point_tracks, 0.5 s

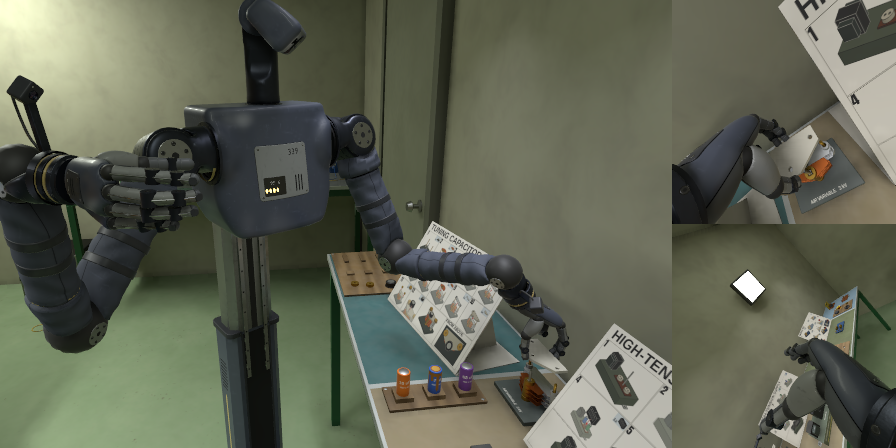R -175 -58 525, 94 -7 32, 33 31 -89, 96, tips 15 -12 123, 21 106 124, 4 106 125, -13 107 122, -28 104 102. L 456 288 1001, -1 95 30, -99 3 -12, 52, tips 15 -11 124, 24 -79 125, 6 -79 125, -10 -43 56, -22 -42 51. Base. Camera 711, 0 -95 -32
0: (68.2, 176.9, 0.487)
1: (183.5, 163.5, 0.577)
2: (186.6, 184.8, 0.474)
3: (0.015, -0.012, 0.123)
4: (0.021, 0.106, 0.124)
5: (0.004, 0.106, 0.125)
6: (-0.013, 0.107, 0.122)
7: (-0.028, 0.104, 0.102)
10: (548.3, 303.9, 0.964)
11: (524.6, 353.3, 0.997)
12: (555.2, 351.3, 1.005)
13: (0.015, -0.011, 0.124)
14: (0.024, -0.079, 0.125)
15: (0.006, -0.079, 0.125)
16: (-0.010, -0.043, 0.056)
17: (-0.022, -0.042, 0.051)
base: (0.000, 0.000, 0.000)

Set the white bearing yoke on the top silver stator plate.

0: (68.6, 176.3, 0.487)
1: (183.6, 163.0, 0.578)
2: (186.9, 184.1, 0.474)
10: (548.0, 304.9, 0.966)
11: (527.6, 354.0, 0.999)
12: (551.9, 352.4, 1.006)
13: (0.016, -0.024, 0.123)
14: (0.024, -0.073, 0.125)
15: (0.006, -0.073, 0.124)
17: (-0.021, -0.041, 0.051)
